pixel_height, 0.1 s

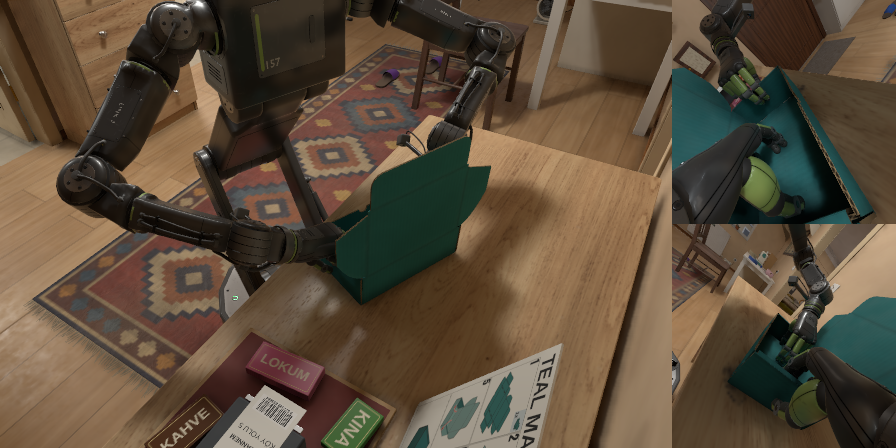R -21 706 680, 31 94 14, 78 -33 53, 19, tips 15 30 124, 23 65 125, 7 65 125, -10 39 64, -21 39 59. L 124 735 774, 5 100 -7, 77 1 64, 72, tips 15 -3 124, 24 -92 125, 6 -89 126, -10 -40 65, -21 -39 59. Base. Camera 752, -2 67 75, 100 3 0

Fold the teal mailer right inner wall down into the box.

R335262043494499514481t502516495i500491497m499491497r500501498l501500497 L403240009500500500486t499497500i500503501m500500500r500500500l501499500 B500500500
